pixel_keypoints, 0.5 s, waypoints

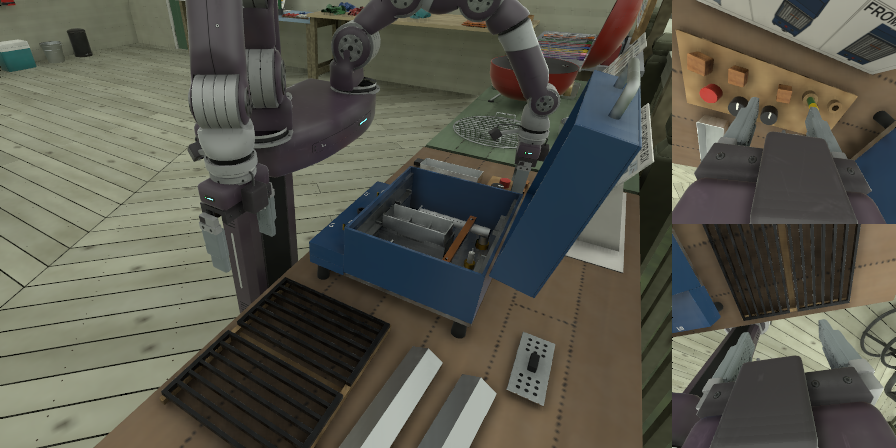R -142 31 625, 0 82 57, -53 49 -70, 94. L 482 -107 1058, -1 83 56, -39 51 -76, 68. Base. Camera 594, 0 -83 -56

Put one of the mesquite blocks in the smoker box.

R398427500 L690383509677457509679435508 B500500500
